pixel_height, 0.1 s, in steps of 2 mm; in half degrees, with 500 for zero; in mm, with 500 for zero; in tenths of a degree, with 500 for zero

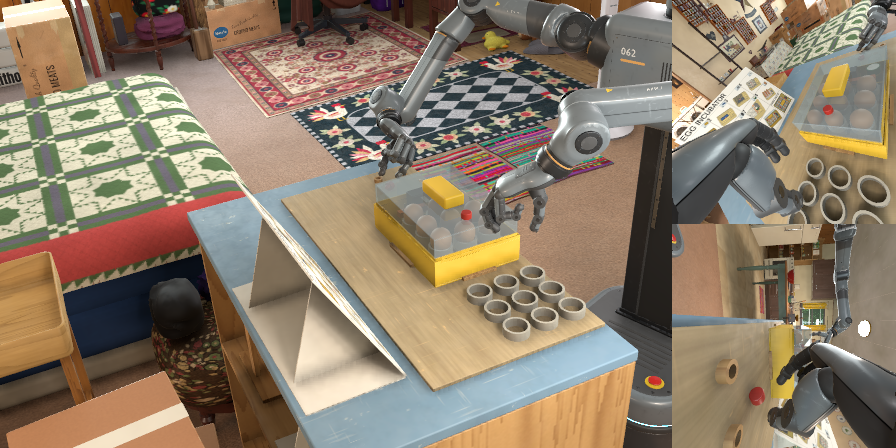R 60 865 1688, -45 60 -66, 69 -24 -68, 19, tips 17 22 124, 26 70 125, 6 43 75, -13 41 66. L 263 731 1181, 0 100 1, 97 0 -25, 51, tips 17 -13 124, 27 -80 124, 6 -80 125, -13 -40 67. Base. Camera 1704, -4 51 86, 100 9 0

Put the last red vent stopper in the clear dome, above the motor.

R389173416500501500499t500501500i500499500m500500500r500500500 L514222487500500500499t500500500i500500500r500500500
